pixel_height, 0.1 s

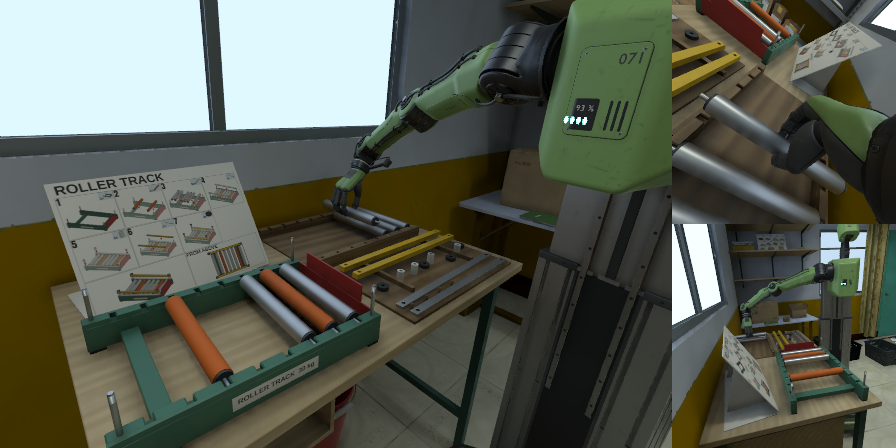R 56 354 1115, 1 100 0, -75 1 -66, 25, tips 17 26 124, 22 66 125, 5 66 125, -12 66 122. Base. Camera 445, 1 34 94, 100 -4 0

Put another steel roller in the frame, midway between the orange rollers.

R348201120500500500485t503539482i498476491m500488495r500494498
